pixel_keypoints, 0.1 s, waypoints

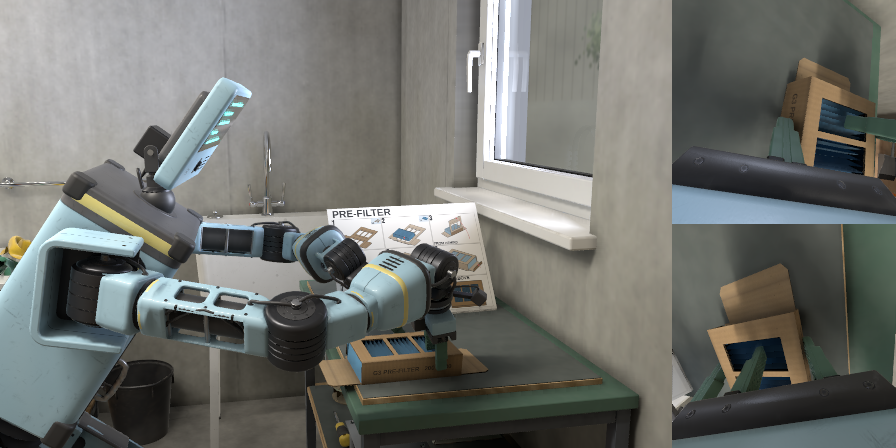R 198 257 1262, 10 87 49, 19 46 -86, 52. L 144 242 1384, 60 80 6, 19 -7 -98, 0. Base. Camera 1294, -1 -98 -17

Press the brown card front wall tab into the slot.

R597629505592687502603718506 L533599497567665496564664496 B500501500
